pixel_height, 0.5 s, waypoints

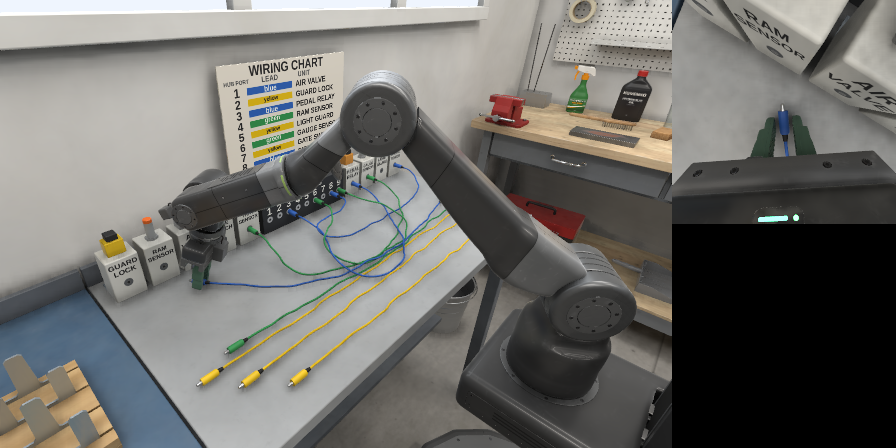R -290 542 669, -25 97 4, 15 0 99, 21. Base. Camera 556, 1 51 86, 100 -1 0

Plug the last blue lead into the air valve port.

R200278014500500500481 B500500500
